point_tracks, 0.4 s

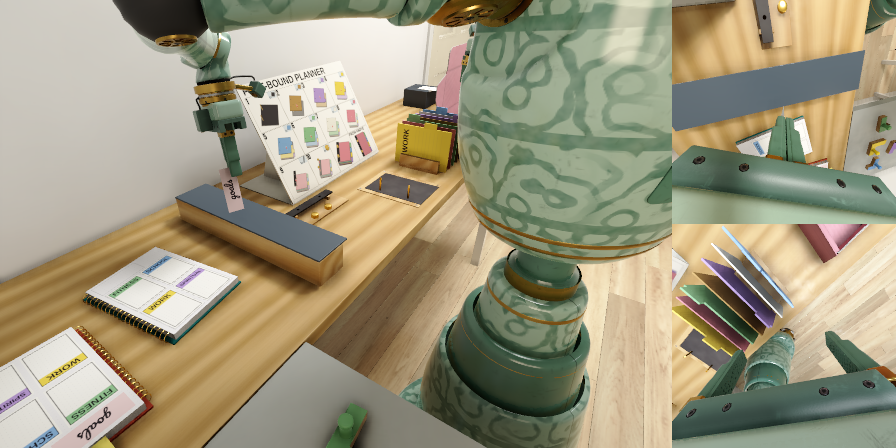R 398 -377 1027, 1 85 53, 91 -23 35, 110. L -189 -102 699, 14 92 35, 52 24 -82, 0. Base. Camera 1232, -1 -85 -53
0: (489.1, 37.4, 0.963)
1: (461.4, 88.5, 1.004)
2: (497.9, 83.5, 1.050)
10: (217.6, 101.6, 0.656)
11: (235.3, 169.0, 0.691)
12: (232.2, 167.7, 0.707)
base: (0.000, 0.000, 0.000)

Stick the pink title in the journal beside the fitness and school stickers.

0: (489.0, 37.4, 0.964)
1: (461.4, 88.5, 1.005)
2: (497.8, 83.5, 1.050)
10: (168.9, 122.3, 0.612)
11: (180.3, 194.8, 0.642)
12: (183.2, 192.0, 0.661)
